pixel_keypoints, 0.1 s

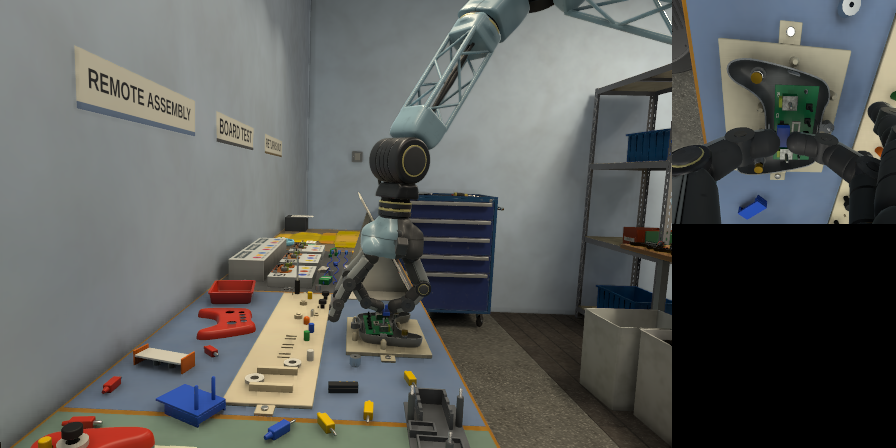R 92 161 820, -8 99 12, -100 -8 0, 6, tips 0 -16 158, 30 95 176, 0 13 160, -30 94 176. Camera 1103, 3 -99 -11

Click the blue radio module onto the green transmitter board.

R554538502554632503543631502t500504498i500500500m500494497r500500500
